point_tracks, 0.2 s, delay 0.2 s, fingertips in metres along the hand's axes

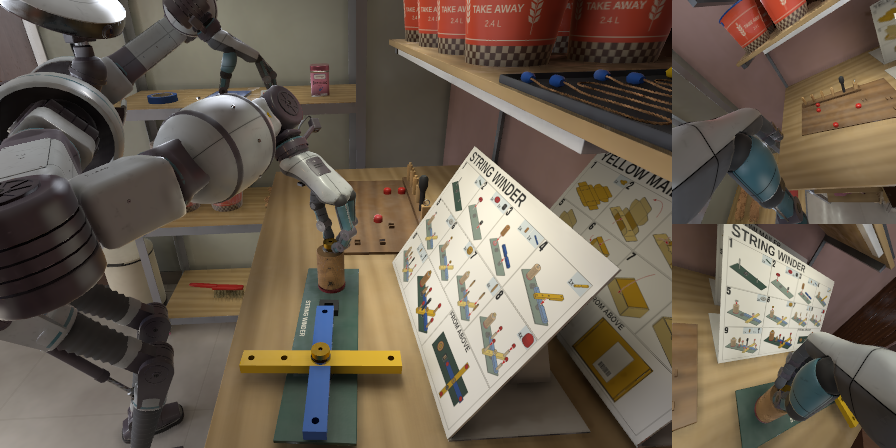R -7 25 781, 4 88 47, 71 30 -63, 10, tips 26 44 152, 33 68 153, 9 80 155. L -243 -354 1111, 2 88 47, -91 21 -35, 119, tips 21 14 152, 30 -130 154, 6 -130 154. Camera 1406, -2 -88 -47
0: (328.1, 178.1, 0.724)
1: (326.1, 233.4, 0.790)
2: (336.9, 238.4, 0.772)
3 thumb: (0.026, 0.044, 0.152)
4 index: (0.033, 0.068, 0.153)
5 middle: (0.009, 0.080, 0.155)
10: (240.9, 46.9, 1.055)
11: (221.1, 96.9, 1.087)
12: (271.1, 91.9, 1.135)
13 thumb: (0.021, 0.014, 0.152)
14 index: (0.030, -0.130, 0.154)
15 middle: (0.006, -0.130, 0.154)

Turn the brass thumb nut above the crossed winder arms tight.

0: (327.9, 178.2, 0.724)
1: (328.1, 234.0, 0.788)
2: (334.1, 238.0, 0.774)
3 thumb: (0.025, 0.066, 0.144)
4 index: (0.032, 0.063, 0.151)
5 middle: (0.007, 0.059, 0.146)
10: (240.8, 46.9, 1.055)
11: (221.0, 96.9, 1.087)
12: (271.0, 91.9, 1.135)
